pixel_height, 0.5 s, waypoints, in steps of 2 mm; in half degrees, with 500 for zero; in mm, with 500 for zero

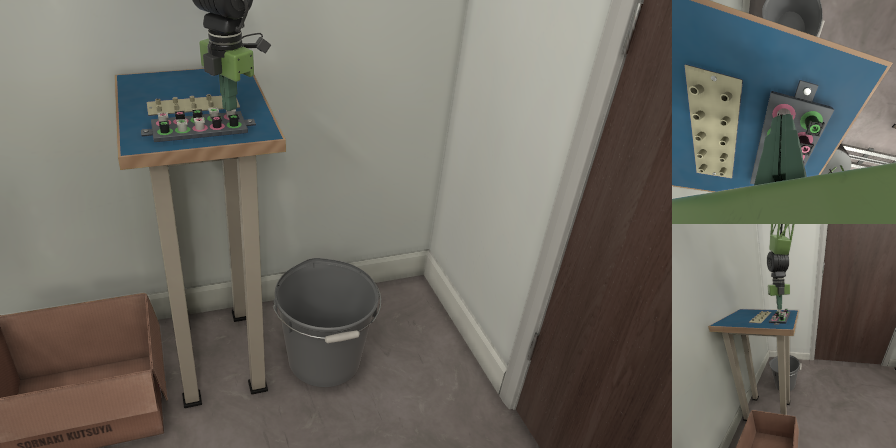R -196 579 1198, 0 100 0, 73 0 -69, 0. Camera 1401, 2 58 81, 100 -4 0

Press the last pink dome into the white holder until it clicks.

R230117404500500500500
